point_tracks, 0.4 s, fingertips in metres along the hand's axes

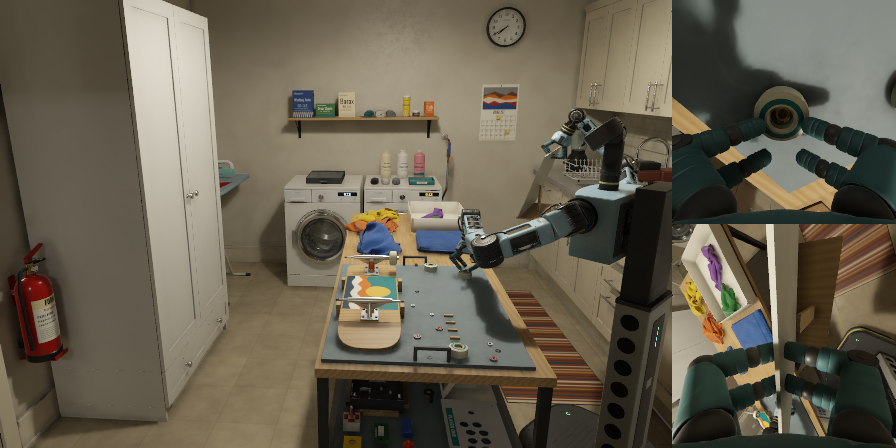R 983 -299 2293, -36 81 46, 76 54 -35, 0, tips 19 -7 107, 19 5 107, -19 6 107, -19 -7 108. L 518 188 1969, 1 96 27, -73 -18 66, 30, tips 19 23 109, 19 -23 107, -19 -20 109, -19 20 109. Base. Camera 738, -1 -96 -26
0: (563.3, 134.9, 2.237)
1: (546.5, 157.1, 2.296)
2: (550.4, 159.3, 2.289)
3 thumb: (0.019, -0.007, 0.107)
4 index: (0.019, 0.005, 0.107)
5 middle: (-0.019, 0.006, 0.107)
6 ring: (-0.019, -0.007, 0.108)
10: (467.8, 241.6, 1.937)
11: (460.3, 269.0, 1.986)
12: (471.7, 272.0, 1.953)
13 thumb: (0.019, 0.023, 0.109)
14 index: (0.019, -0.023, 0.107)
15 middle: (-0.019, -0.020, 0.109)
16 ring: (-0.019, 0.020, 0.109)
base: (0.000, 0.000, 0.000)

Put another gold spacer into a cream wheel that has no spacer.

0: (563.5, 134.7, 2.236)
1: (546.6, 156.9, 2.296)
2: (550.5, 159.1, 2.289)
3 thumb: (0.019, 0.002, 0.099)
4 index: (0.019, -0.007, 0.097)
5 middle: (-0.019, -0.008, 0.096)
6 ring: (-0.019, 0.009, 0.089)
10: (467.9, 241.9, 1.937)
11: (461.2, 269.5, 1.983)
12: (471.1, 272.2, 1.955)
13 thumb: (0.019, 0.020, 0.108)
14 index: (0.019, -0.020, 0.108)
15 middle: (-0.019, -0.015, 0.107)
16 ring: (-0.019, 0.015, 0.107)
